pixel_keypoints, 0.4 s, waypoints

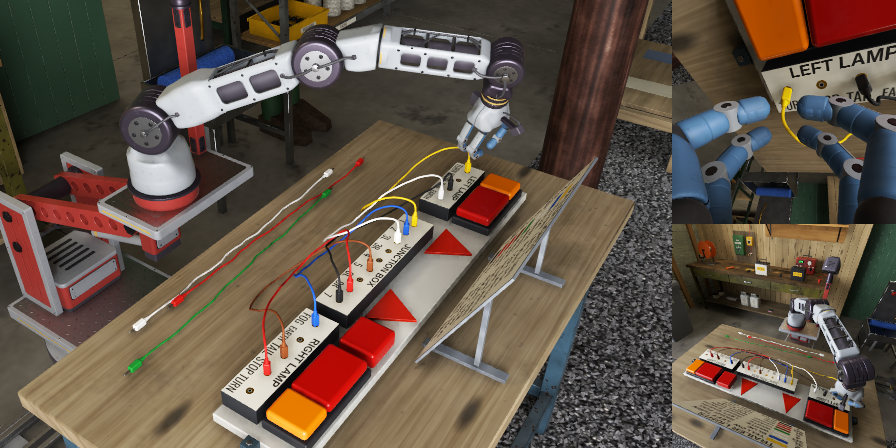R 326 -177 1616, -6 58 81, -76 50 -42, 19, tips 18 -18 131, 18 18 131, -18 20 147, -18 -20 146. Base. Camera 1807, 1 -80 -60

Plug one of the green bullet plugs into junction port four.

R635324481625361489621378490t500500500i500500500m500500500r500500500 B500500500
